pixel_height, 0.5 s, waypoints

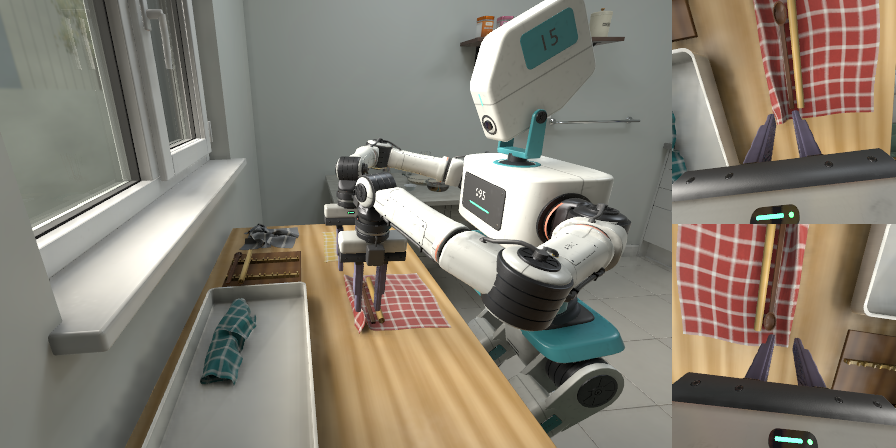R 28 436 868, -2 100 -9, -99 -3 -10, 33. L 61 426 662, -4 100 9, 100 3 9, 30. Base. Camera 485, -1 34 94, 100 1 0

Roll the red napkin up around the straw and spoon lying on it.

R345275015500501497500 L363314032500499497500 B500500500
